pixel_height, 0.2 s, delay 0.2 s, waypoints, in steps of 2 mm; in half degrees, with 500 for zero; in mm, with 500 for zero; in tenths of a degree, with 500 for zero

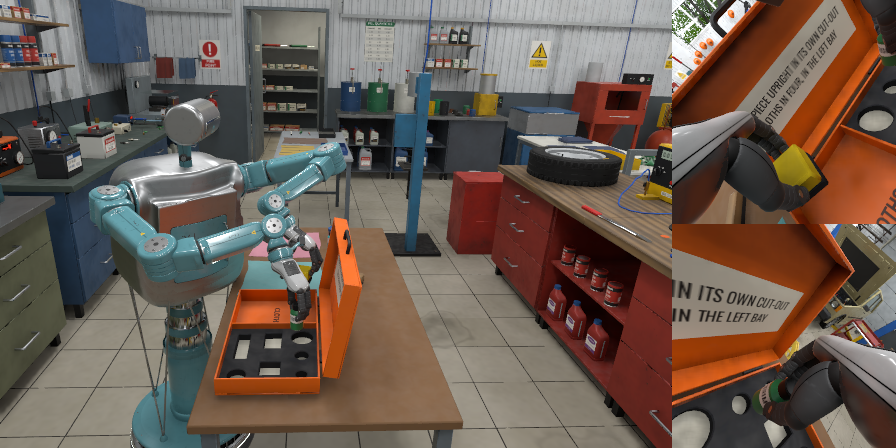R -81 627 1065, 0 100 0, 54 0 -84, 27, tips 16 25 124, 22 67 125, 4 66 125. L -82 622 1304, 0 100 0, -97 0 24, 44, tips 16 -15 124, 21 -74 125, 5 -74 125. Base. Camera 1580, 1 34 94, 100 -3 0

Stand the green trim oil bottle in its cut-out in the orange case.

R302333446500502500486t501518495i499490497m500493497 L302269479500500500486t502475495i500515496m500509498 B500500500
